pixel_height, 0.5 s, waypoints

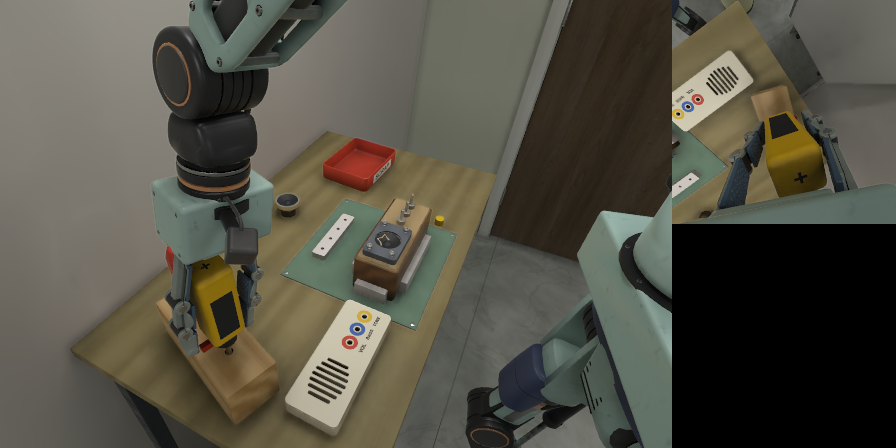R -128 389 290, -12 99 -12, -72 -17 -67, 60. Camera 525, 1 64 77, 100 -2 0

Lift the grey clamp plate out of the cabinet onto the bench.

R203234263501486500516
